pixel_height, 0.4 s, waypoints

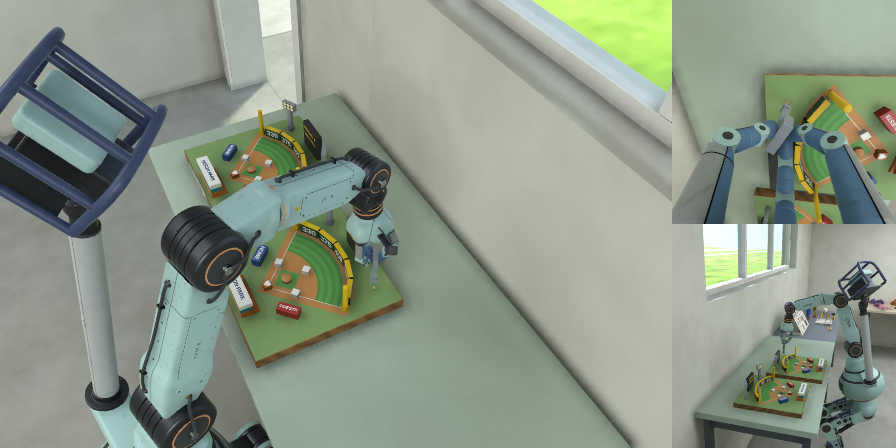R 71 1005 826, 10 99 3, -99 10 6, 8, tips 0 -17 147, 6 7 144, -8 7 144. Base. Camera 1154, -1 74 68, 100 1 0

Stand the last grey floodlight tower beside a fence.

R372259135500500500492t500508496i497495498m504495497 B500500500
